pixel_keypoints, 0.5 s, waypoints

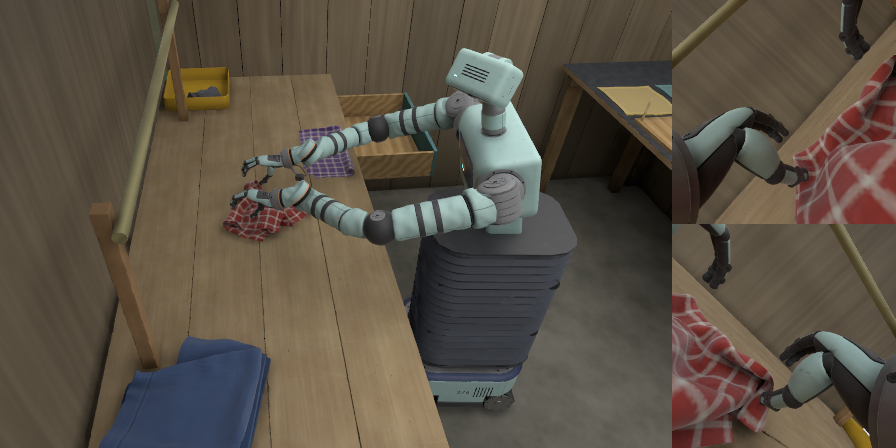R -270 -152 1717, -61 63 48, -79 -42 -45, 51, tips 13 8 105, 17 71 105, 3 71 105. L -280 -44 1595, -60 55 58, 79 52 33, 51, tips 13 -8 105, 18 -71 105, 3 -71 106. Base. Camera 1893, 4 -75 -66

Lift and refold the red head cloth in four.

R454356484448406487426393485t499500500i500500500m500500500 L448422454442471459419451462t500500500i500499500m500499499 B500500500
